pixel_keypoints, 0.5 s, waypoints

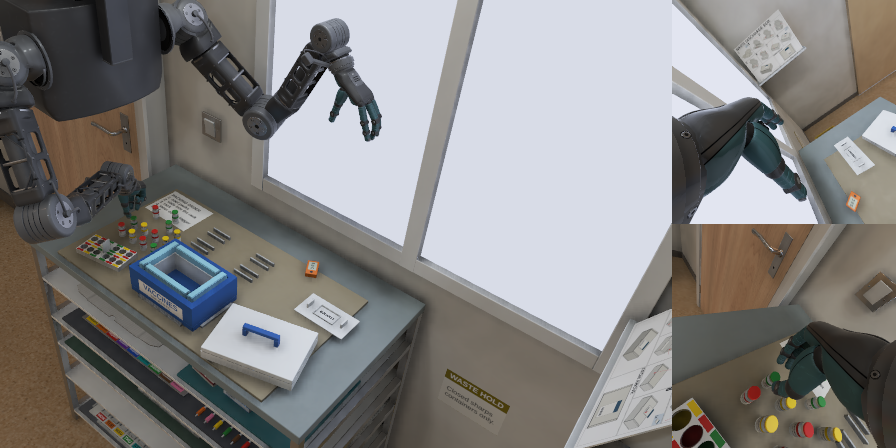R -621 -43 1909, -12 79 61, 11 -60 80, 28, tips 15 25 125, 24 68 125, 6 69 126, -10 40 66. L 36 -240 1554, -11 79 60, -77 -45 45, 96, tips 15 12 123, 21 -106 124, 4 -106 125, -13 -107 122. Base. Camera 1270, 11 -79 -60

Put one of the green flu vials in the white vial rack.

R295439510296492513300483507t500509500i500492500m500490500r500500499 B500500500
